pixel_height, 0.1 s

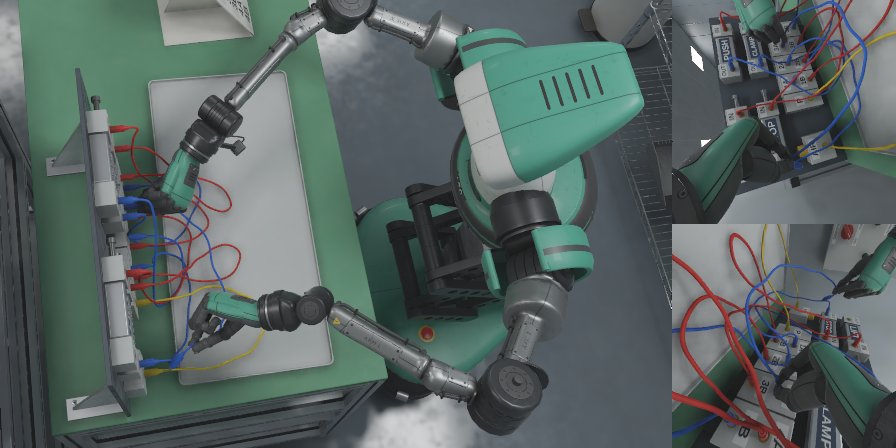R -162 1484 594, -83 53 -16, 19 0 -98, 0, tips 15 37 124, 19 53 126, 6 45 62, -10 43 56, -22 42 50. L -47 1411 323, -59 53 -61, 73 4 -68, 0, tips 15 -40 125, 19 -50 126, 7 -45 63, -11 -42 56, -22 -42 51. Base. Camera 1592, 12 93 36, 99 -13 0

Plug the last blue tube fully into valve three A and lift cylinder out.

R142204108500500500501t501515495i500486494m500500500r500499501l500500500 L199340179500500500500t501483493i501517493m500500500r500500500l500500500 B500500500
